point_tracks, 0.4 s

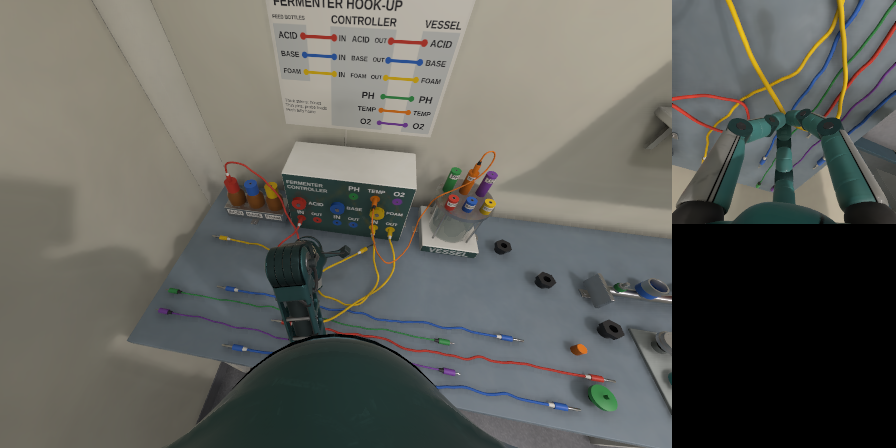R -78 144 652, -8 56 82, -27 78 -56, 0, tips 0 -6 152, 9 5 153, -5 3 153. Base. Camera 695, 0 -61 -79
0: (303.7, 258.0, 0.553)
1: (305.9, 275.7, 0.657)
2: (303.2, 282.7, 0.646)
3: (0.000, -0.006, 0.152)
4: (0.009, 0.005, 0.153)
5: (-0.005, 0.003, 0.153)
base: (0.000, 0.000, 0.000)

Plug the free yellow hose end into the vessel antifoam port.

0: (272.9, 260.6, 0.547)
1: (279.7, 273.4, 0.658)
2: (273.8, 289.4, 0.633)
3: (0.000, 0.015, 0.139)
4: (-0.018, -0.010, 0.132)
5: (0.021, -0.012, 0.130)
